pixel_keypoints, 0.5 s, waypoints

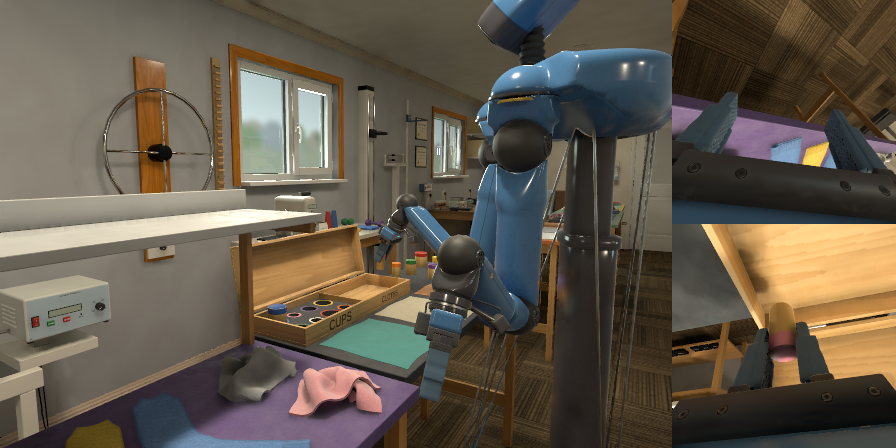R 164 122 1636, -37 85 37, -57 10 -82, 27. L 152 265 719, -27 94 -21, -18 -26 -95, 94. Base. Camera 441, -1 -99 -12

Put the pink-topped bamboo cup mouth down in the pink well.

R531515413516561400514564399 L609635500
